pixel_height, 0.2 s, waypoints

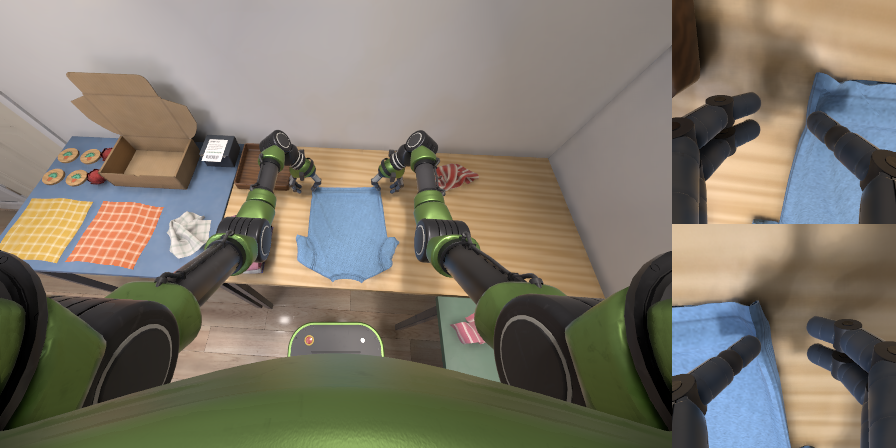R 192 811 566, 0 100 0, 100 0 -1, 34, tips 0 -26 145, 12 25 146, -12 25 146. L -116 812 566, 0 100 -1, 100 0 0, 35, tips 0 26 146, 12 -25 146, -12 -25 147. Base. Head 0 63. Camera 852, 0 89 45, 100 0 0

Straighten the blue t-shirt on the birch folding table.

R386184061500500500501t500500500i500500500m500500500 L303185060500500500501t500501500i500500500m500499500
